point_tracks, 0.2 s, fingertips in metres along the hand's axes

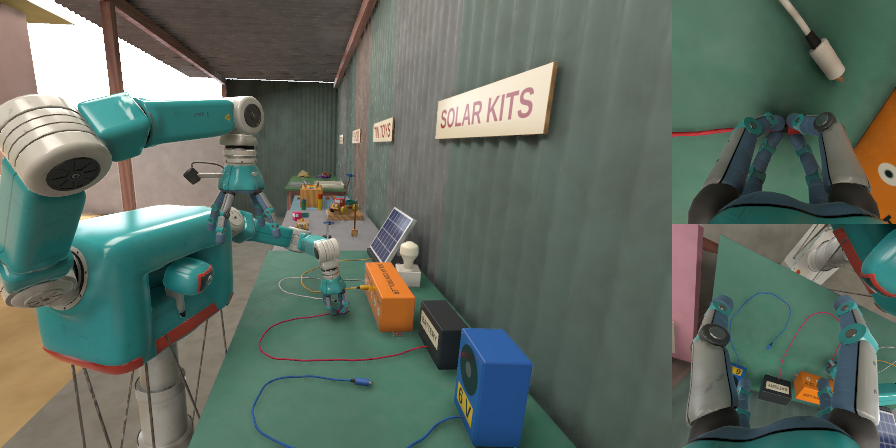R -183 10 684, -2 98 22, 30 -20 93, 126, tips 0 -73 123, 72 0 123, 0 72 123, -72 0 123. L 2 286 1146, 14 95 27, 47 -30 83, 11, tips 0 14 122, 8 0 122, 0 -11 123, -17 0 123. Base. Camera 545, 2 -98 -22
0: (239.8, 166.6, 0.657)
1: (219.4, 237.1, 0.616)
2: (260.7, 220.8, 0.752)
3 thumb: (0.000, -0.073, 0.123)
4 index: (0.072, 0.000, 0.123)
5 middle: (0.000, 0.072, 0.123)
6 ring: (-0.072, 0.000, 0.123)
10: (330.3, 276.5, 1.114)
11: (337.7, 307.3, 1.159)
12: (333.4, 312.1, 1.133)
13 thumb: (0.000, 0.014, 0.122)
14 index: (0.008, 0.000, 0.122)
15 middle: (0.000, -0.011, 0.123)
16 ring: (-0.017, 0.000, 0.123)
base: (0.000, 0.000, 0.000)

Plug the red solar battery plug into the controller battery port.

0: (239.7, 166.6, 0.657)
1: (219.3, 237.1, 0.616)
2: (260.7, 220.8, 0.752)
10: (330.4, 276.6, 1.115)
11: (337.0, 308.3, 1.155)
12: (334.2, 311.3, 1.138)
13 thumb: (0.000, -0.008, 0.107)
14 index: (-0.023, 0.000, 0.096)
15 middle: (0.000, 0.022, 0.096)
16 ring: (0.016, 0.000, 0.099)
